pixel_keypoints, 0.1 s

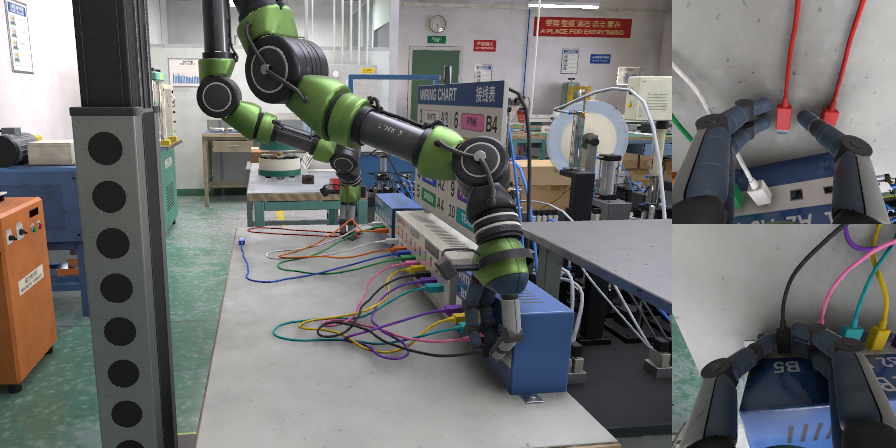R 208 163 770, -2 95 30, -24 -30 92, 15, tips 0 -17 144, 12 16 147, -12 14 146. L 39 25 1578, -1 98 22, 24 -21 95, 28, tips 0 23 145, 12 -22 147, -12 -22 147. Base. Camera 383, 0 -98 -22

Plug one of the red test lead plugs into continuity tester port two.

R662551499657684502647667497t500501500i500499500m500501500 L514449500515510497511515502t500496500i500505500m500505500 B500500500
